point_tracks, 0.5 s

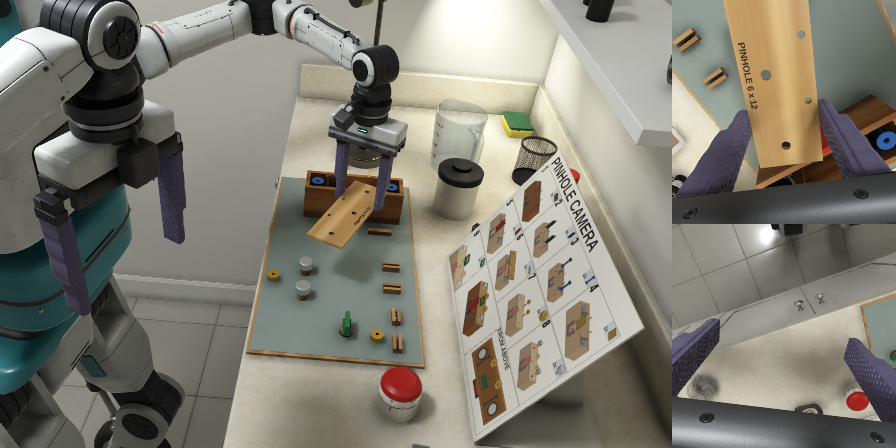R -222 42 674, -8 79 61, 50 -49 71, 128. L 44 -52 1175, -8 79 61, -89 -33 31, 68. Base. Camera 789, 8 -79 -60
0: (113.4, 168.2, 0.601)
1: (73.6, 302.7, 0.621)
2: (175.5, 228.1, 0.726)
10: (365.5, 139.7, 1.102)
11: (337.5, 188.2, 1.189)
12: (380.0, 202.9, 1.161)
base: (0.000, 0.000, 0.000)

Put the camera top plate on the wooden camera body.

0: (113.4, 167.9, 0.601)
1: (73.7, 302.4, 0.621)
2: (175.6, 227.8, 0.726)
10: (376.1, 128.0, 1.125)
11: (359.6, 172.9, 1.225)
12: (378.3, 194.7, 1.170)
